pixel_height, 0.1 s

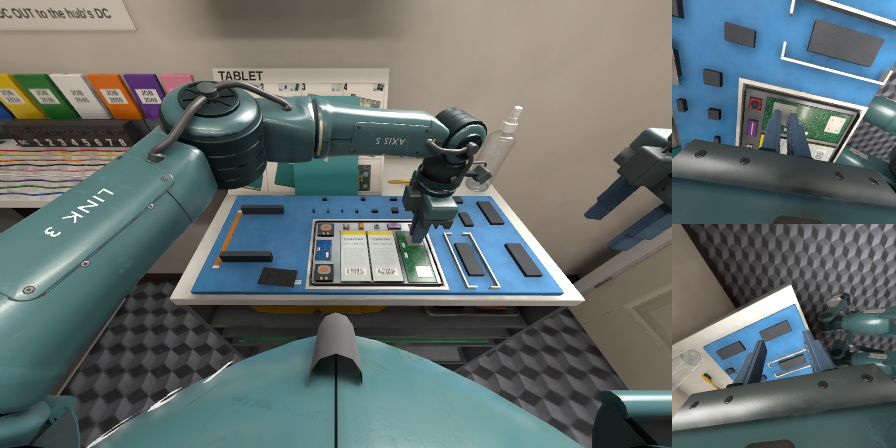R 401 237 226, 1 100 1, -21 1 -98, 51. L 168 349 311, 0 100 0, 0 0 -100, 10. Base. Head 0 46. Camera 388, 0 72 70, 100 0 0

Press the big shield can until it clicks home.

L416233039500500500491 B500500500
